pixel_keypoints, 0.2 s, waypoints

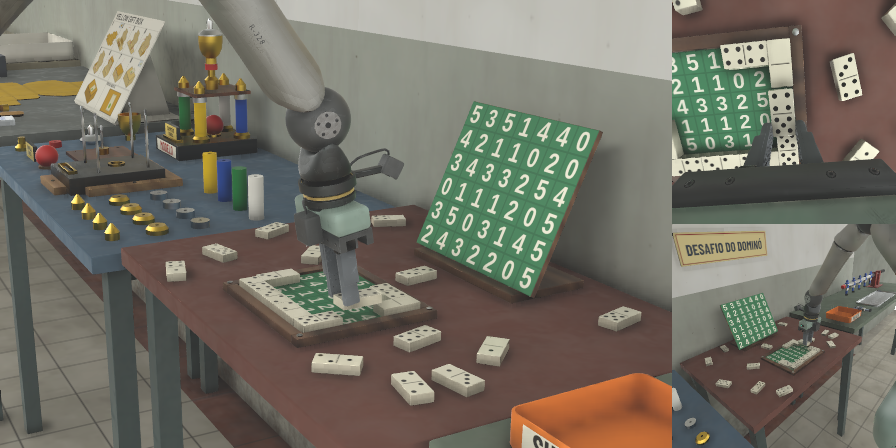R 9 84 1235, 13 93 35, 48 24 -84, 27. Base. Camera 475, 0 -96 -28

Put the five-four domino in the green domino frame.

R494465500503594492511601510 B500501500
